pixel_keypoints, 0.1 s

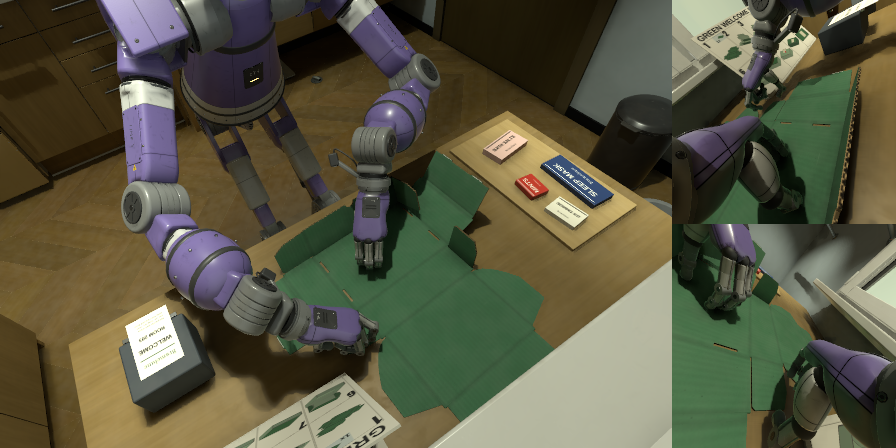R 23 221 723, 24 68 69, 97 -21 -12, 33, tips 15 13 109, 15 80 110, 6 43 74, -10 40 66. L 63 51 840, 9 60 79, 11 -80 60, 53, tips 15 -12 125, 21 -79 126, 4 -80 125, -12 -81 122. Base. Camera 722, -9 -60 -79

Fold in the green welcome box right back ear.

R497628500497684501528677500t499499500i500500500m500500500r500500500 L528488517530520513528558519t500494500i500496500m500498501r500500500 B500500500
